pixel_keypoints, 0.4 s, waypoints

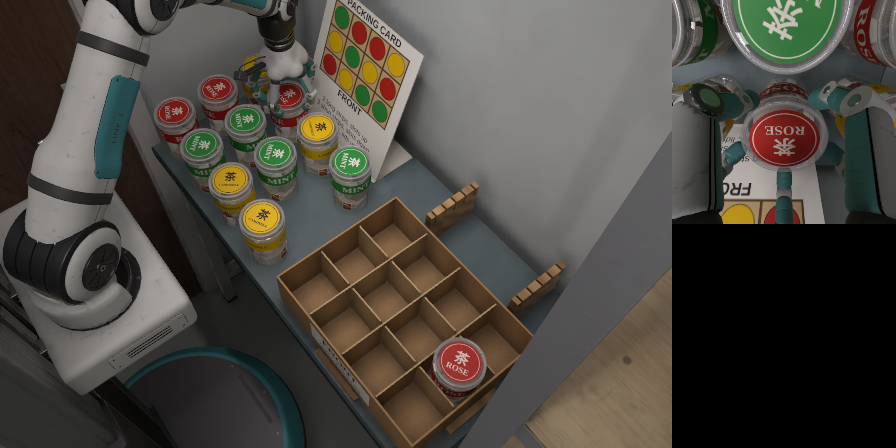R -106 -279 1354, 3 52 85, 28 -82 49, 86, tips 0 -50 146, 48 -16 147, 30 42 147, -30 42 147, -48 -16 147. Base. Camera 1155, -2 -52 -85

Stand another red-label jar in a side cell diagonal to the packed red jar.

R441204451440294458454250453t500512498i484505496m490486496r510486496l516506496 B500500500
